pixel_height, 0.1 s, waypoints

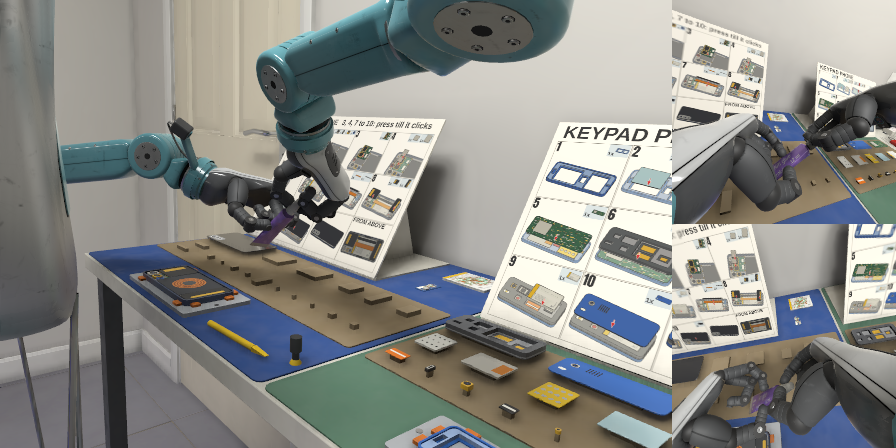R -55 123 716, -53 67 52, 84 48 24, 1, tips 19 33 106, 19 55 108, 6 44 64. L -74 153 731, 53 54 -65, -78 0 -63, 8, tips 18 -30 108, 19 -61 108, 6 -45 63. Base. Camera 252, 1 19 98, 100 -4 0

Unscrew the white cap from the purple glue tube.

R292212128515481485499t499504498i501494497m500500500 L278229100501501500492t501486494i503517487m500501501 B500500500
